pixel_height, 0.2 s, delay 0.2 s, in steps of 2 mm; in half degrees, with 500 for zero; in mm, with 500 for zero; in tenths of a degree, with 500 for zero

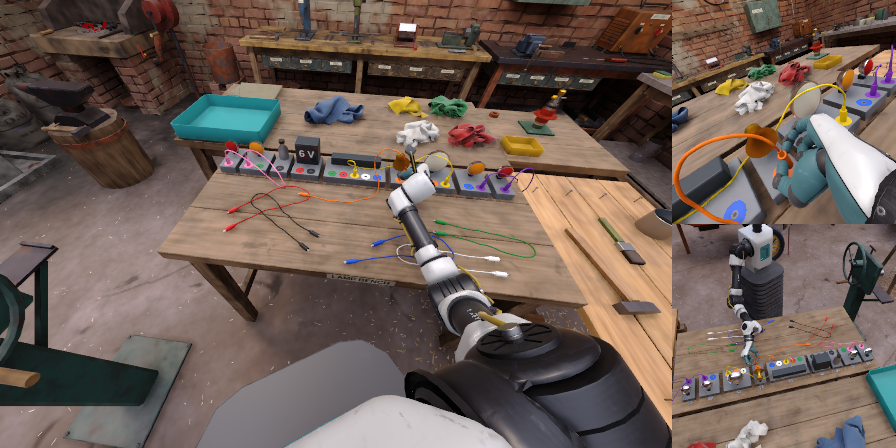R 267 520 674, -33 62 71, 88 -7 47, 2, tips 18 34 106, 21 57 108, 7 45 63, -10 42 56, -22 42 51. Base. Camera 1390, 2 78 63, 100 -3 0

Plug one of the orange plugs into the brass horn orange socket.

R403172435500500500498t504511495i500487491m500500500r500500500l500500501 B500500500
